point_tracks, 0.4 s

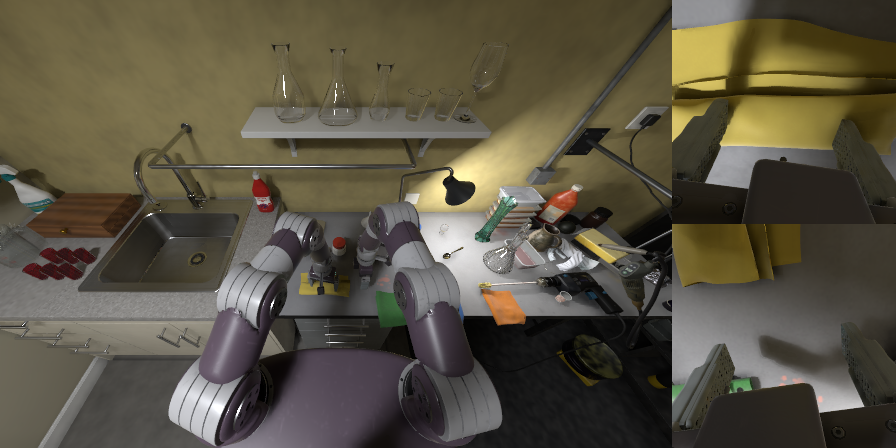R 113 216 940, 0 67 74, -1 -74 67, 94. L -50 253 933, 0 66 75, 98 16 -14, 92. Base. Head 0 48. Camera 1695, 0 -67 -74
0: (364.7, 258.7, 0.851)
1: (363.1, 287.1, 0.902)
2: (360.8, 262.8, 0.978)
10: (321.8, 269.2, 0.843)
11: (336.2, 286.6, 0.925)
12: (310.2, 281.2, 0.941)
base: (0.000, 0.000, 0.000)
head: (-0.002, 0.838)

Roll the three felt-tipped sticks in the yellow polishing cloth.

0: (364.7, 258.6, 0.851)
1: (363.1, 287.0, 0.902)
2: (360.7, 262.8, 0.978)
10: (321.6, 273.2, 0.834)
11: (336.2, 290.2, 0.916)
12: (309.8, 285.2, 0.931)
